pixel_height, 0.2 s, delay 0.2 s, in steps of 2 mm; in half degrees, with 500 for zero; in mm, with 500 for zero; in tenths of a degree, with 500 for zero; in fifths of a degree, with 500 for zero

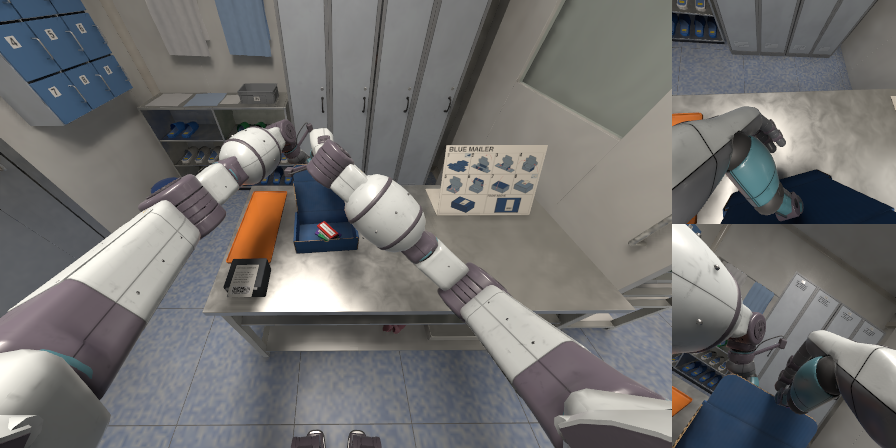R -51 403 656, -4 83 56, -6 -56 83, 0, tips 22 49 154, 30 65 155, 6 64 155. L -57 578 736, 57 63 -53, 5 -67 -74, 85, tips 21 -5 153, 30 -111 155, 6 -110 154. Base. Head 0 48. Camera 1533, 0 74 67, 100 0 0

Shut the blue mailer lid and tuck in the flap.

R319158565500500500500t501516494i499489496m500495497 L321185478500500500501t500500500i500500499m500500500 B500500500 E500500
